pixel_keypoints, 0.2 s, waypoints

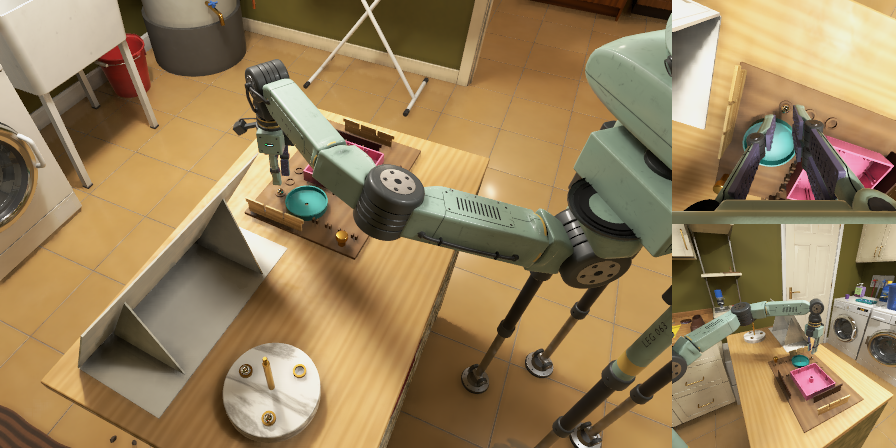R -133 -117 1124, -1 65 76, 13 -75 64, 22. Base. Camera 861, 0 -65 -76

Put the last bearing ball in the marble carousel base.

R437364503 B500500500
